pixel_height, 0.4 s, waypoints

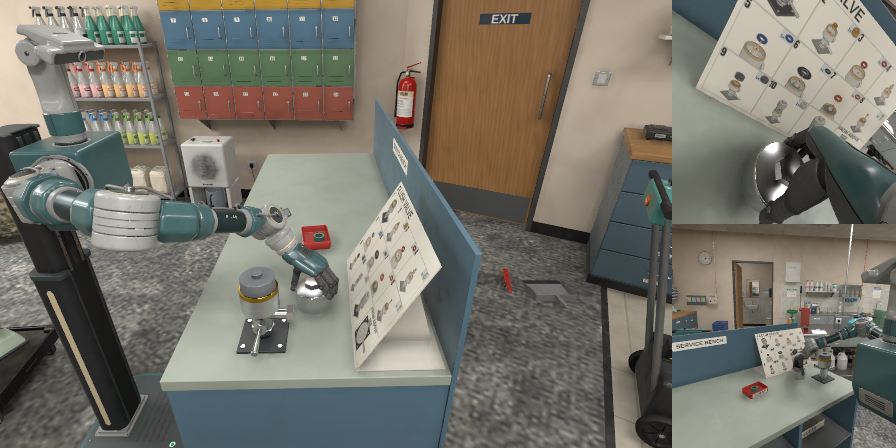R -64 601 791, 0 100 0, 99 0 -16, 89, tips 15 -6 125, 21 100 126, 4 96 125, -12 94 121, -28 95 107. Base. Camera 648, 0 46 89, 100 1 0

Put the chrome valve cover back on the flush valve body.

R299247188500469503485t501532502i499485503m500489500r500500500l500500500 B500500500
